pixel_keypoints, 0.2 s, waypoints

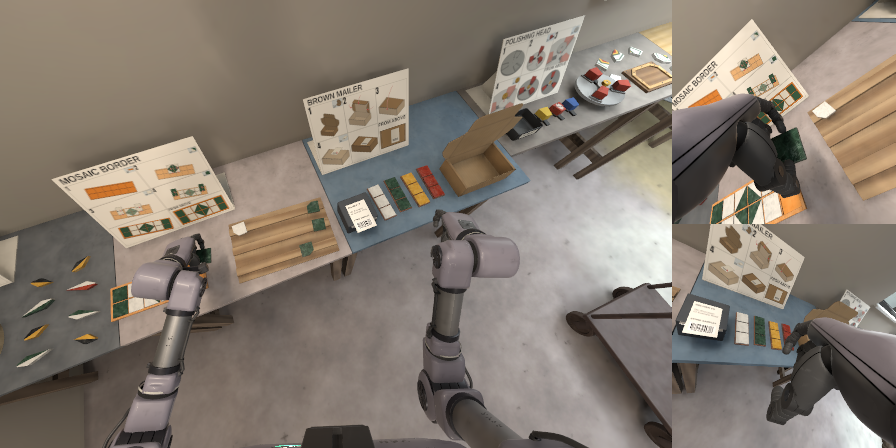R 281 36 659, 0 38 93, 14 -92 37, 32, tips 16 14 110, 24 79 111, 5 43 74, -11 40 66, -27 38 60. L -413 100 741, 0 37 93, 35 87 -35, 27, tips 15 -17 109, 23 -73 110, 5 -45 63, -12 -43 56, -28 -41 51. Base. Head -2 68. Camera 881, 0 -37 -93

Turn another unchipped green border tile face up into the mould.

R621492500601533498600503502t500500500i500501500m500500500r500500499l500500500 L337538550361559547359546539t501488497i499511495m500500500r500500501l500500500
